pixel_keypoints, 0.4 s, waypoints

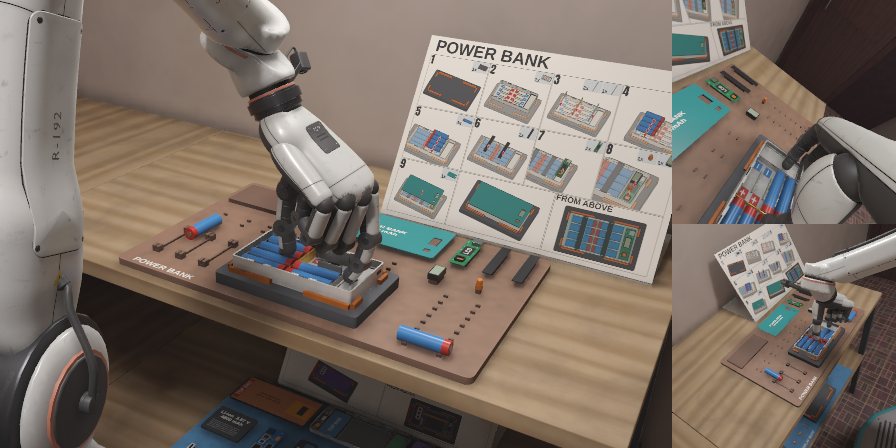R -20 40 998, -15 86 48, 86 36 -37, 48, tips 21 19 177, 21 113 178, 9 64 89, -14 60 80, -31 60 72. Camera 527, 4 -90 -43

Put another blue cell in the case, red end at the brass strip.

R497403495459515496508546495t500497500i501503500m500499506r500497504l501498504
